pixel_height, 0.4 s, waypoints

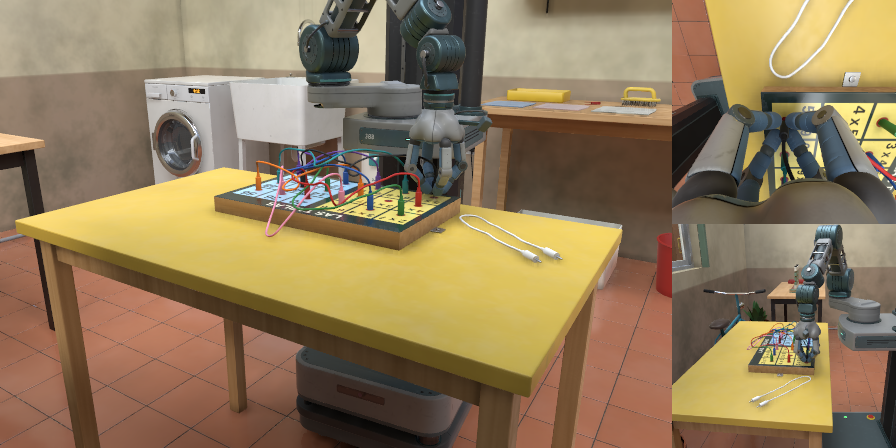R 201 291 1151, 0 100 0, -98 0 -20, 14, tips 0 -17 156, 16 0 156, 0 15 155, -15 0 155. Base. Camera 349, 0 31 95, 100 1 0

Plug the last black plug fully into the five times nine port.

R433185059500500500512t500497502i504500502m500505502r494500502 B500500500
